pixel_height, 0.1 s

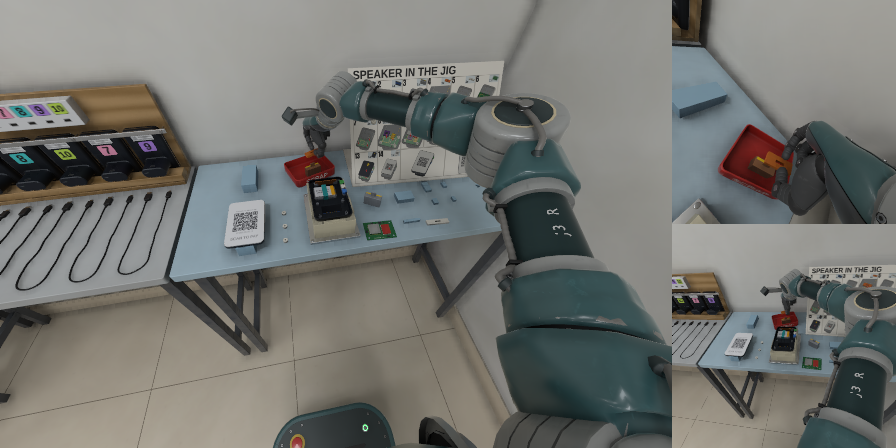R -59 415 610, -2 100 2, -45 -3 89, 5, tips 18 32 107, 19 59 109, 6 45 63, -10 42 57, -22 42 51. Base. Camera 498, 0 77 64, 100 0 0

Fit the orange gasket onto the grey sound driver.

R320153096500516500495t500508496i501491495m500500500r500501499l501499500 B500500500
